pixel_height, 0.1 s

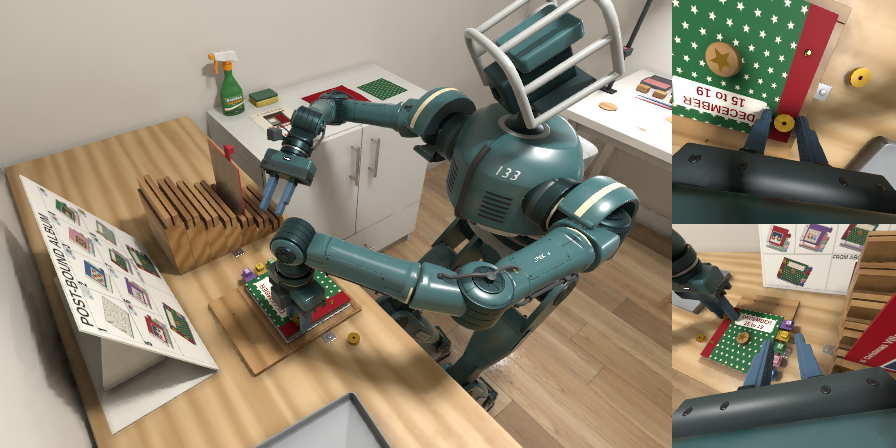R -124 605 720, -34 58 -74, -91 0 42, 28. L -56 698 502, 0 100 1, 66 1 -75, 33. Base. Camera 749, 2 67 74, 100 -2 0

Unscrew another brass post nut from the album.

R271206144 L297316051500560500500
